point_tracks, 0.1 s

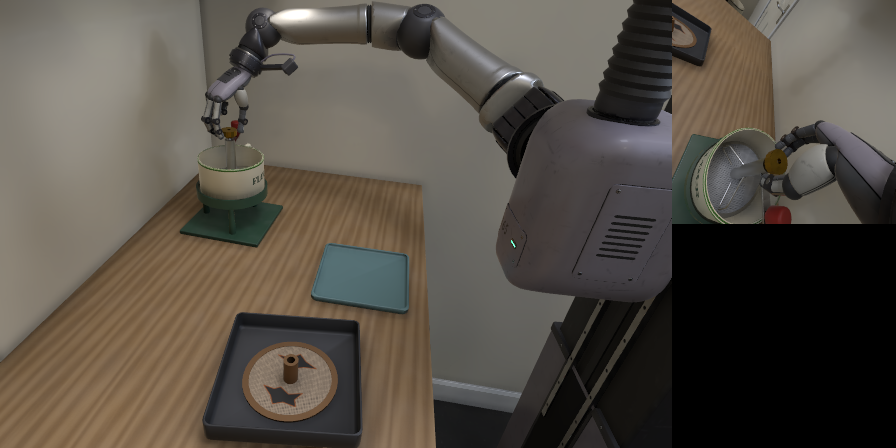R -208 -184 829, -6 84 54, -73 33 -59, 34, tips 13 16 105, 20 63 106, 5 62 105, -8 34 55. Base. Camera 1359, 7 -85 -52
0: (223.4, 65.0, 0.764)
1: (240.6, 126.2, 0.845)
2: (216.2, 131.7, 0.813)
3: (0.013, 0.016, 0.105)
4: (0.020, 0.063, 0.106)
5: (0.005, 0.062, 0.105)
6: (-0.008, 0.034, 0.055)
base: (0.000, 0.000, 0.000)

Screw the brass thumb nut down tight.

0: (224.7, 65.3, 0.766)
1: (236.9, 125.6, 0.850)
2: (220.0, 133.3, 0.807)
3: (0.013, 0.015, 0.104)
